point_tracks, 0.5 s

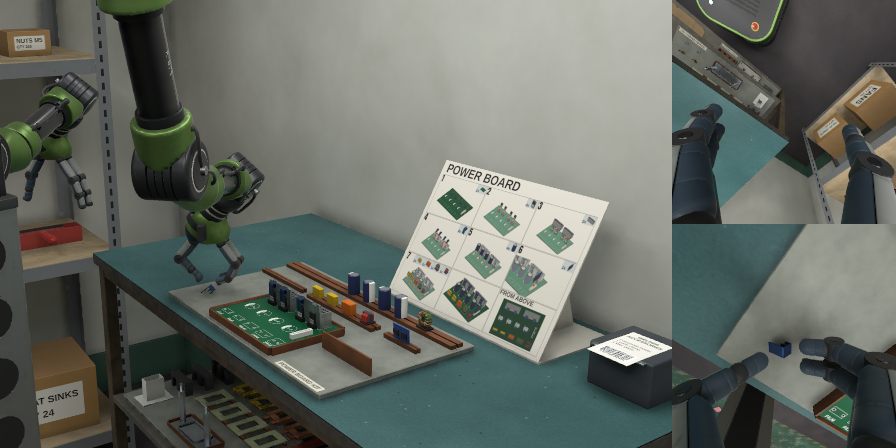R -256 118 1812, 1 95 30, 98 5 -17, 30, tips 0 -24 130, 12 23 131, -12 23 131. L -603 -57 1914, 0 96 28, -94 -10 34, 126, tips 0 75 145, 12 -74 147, -12 -74 147. Base. Camera 654, 0 -96 -28
0: (206.6, 224.8, 1.776)
1: (197.9, 280.2, 1.816)
2: (221.3, 281.7, 1.808)
3: (0.000, -0.024, 0.130)
4: (0.012, 0.023, 0.131)
5: (-0.012, 0.023, 0.131)
10: (49.9, 141.8, 1.881)
11: (27.2, 193.8, 1.939)
12: (83.5, 199.8, 1.890)
13: (0.000, 0.075, 0.145)
14: (0.012, -0.074, 0.147)
15: (-0.012, -0.074, 0.147)
base: (0.000, 0.000, 0.000)

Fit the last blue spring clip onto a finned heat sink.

0: (206.6, 227.1, 1.779)
1: (197.4, 282.7, 1.818)
2: (220.5, 284.4, 1.808)
4: (0.012, 0.022, 0.131)
10: (49.8, 141.8, 1.880)
11: (27.1, 193.7, 1.939)
12: (83.4, 199.7, 1.889)
base: (0.000, 0.000, 0.001)
